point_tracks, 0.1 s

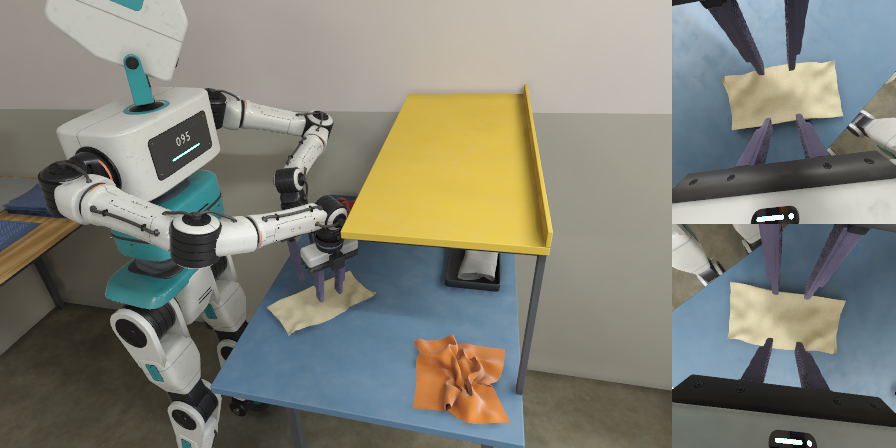R -16 170 1203, -1 75 66, 86 -33 39, 41. L -69 128 1282, 19 91 36, -86 33 -40, 45. Base. Camera 841, -9 -85 -52
0: (328.5, 257.2, 1.124)
1: (317.8, 295.6, 1.191)
2: (339.0, 286.1, 1.215)
10: (299.7, 230.0, 1.239)
11: (298.5, 275.3, 1.270)
12: (319.7, 266.3, 1.295)
base: (0.000, 0.000, 0.000)

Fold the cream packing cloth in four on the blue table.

0: (328.5, 261.9, 1.139)
1: (317.5, 300.7, 1.203)
2: (339.2, 290.7, 1.229)
10: (301.1, 236.5, 1.244)
11: (299.5, 281.2, 1.277)
12: (320.4, 272.2, 1.303)
